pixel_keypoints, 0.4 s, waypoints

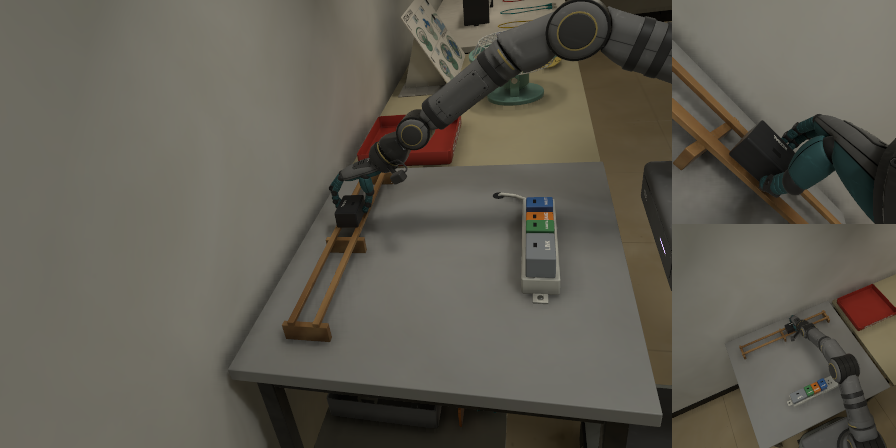R 32 -40 1136, -7 81 58, -96 -22 19, 44, tips 13 10 105, 18 66 105, 3 67 105. Base. Camera 1399, -18 -84 -51

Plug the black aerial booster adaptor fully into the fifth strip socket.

R519376486526458488504451486t501520497i500487498m500493499 B500500500
